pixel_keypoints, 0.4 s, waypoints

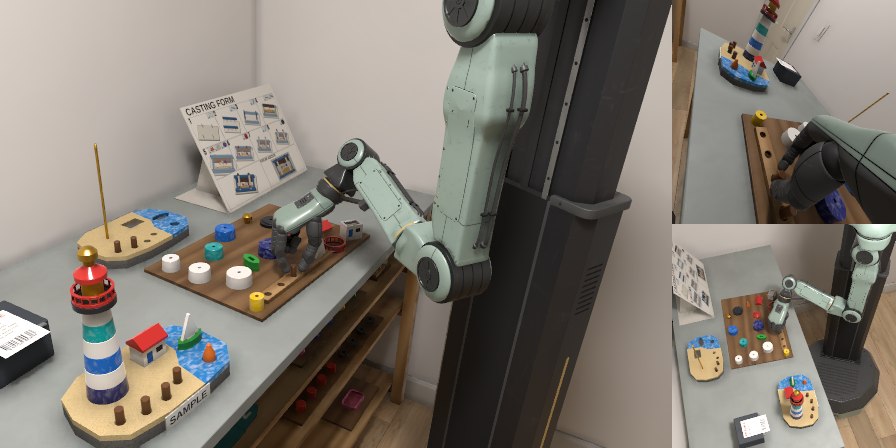R -90 87 1177, -12 90 41, -95 3 -33, 6, tips 20 37 149, 21 73 151, 8 52 89, -13 49 79. Base. Camera 634, 6 -90 -43

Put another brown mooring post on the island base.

R462483500462559499452560501t500506499i501491499m500500499r500500500 B500500500
